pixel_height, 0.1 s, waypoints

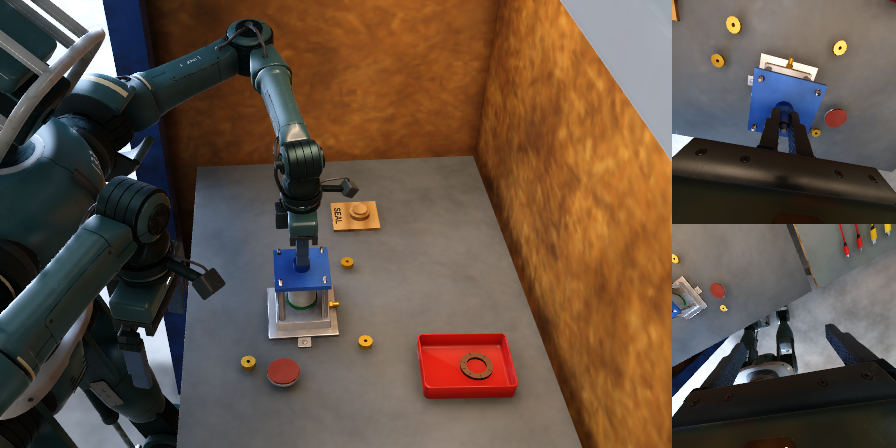R -205 739 627, 0 100 0, -17 0 -98, 110. L -46 953 1006, -1 100 0, 10 0 -100, 13. Base. Camera 1105, 1 66 75, 100 -2 0

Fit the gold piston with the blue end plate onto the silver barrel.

R159339366 L301254152500500500513 B500500500
